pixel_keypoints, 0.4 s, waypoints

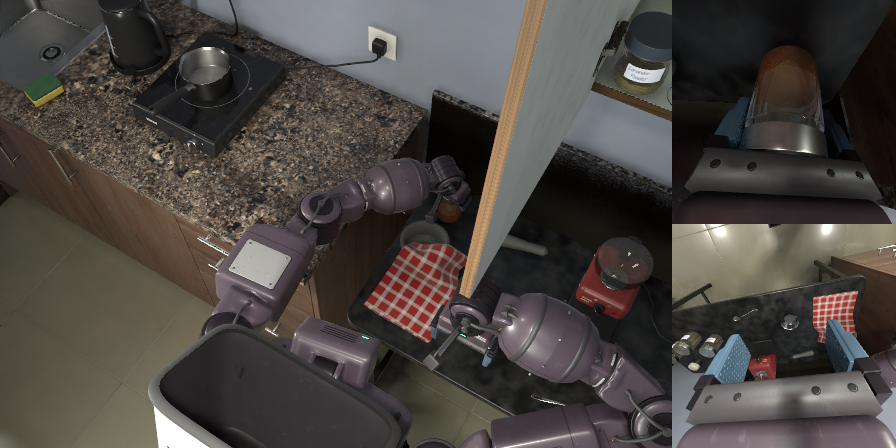R 236 217 1288, 5 53 85, -84 -43 32, 94. L 314 -77 1869, 27 27 92, -74 -55 38, 75. Camera 2383, -5 -53 -85

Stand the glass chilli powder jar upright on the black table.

R633632500 L609435501598440503632473499
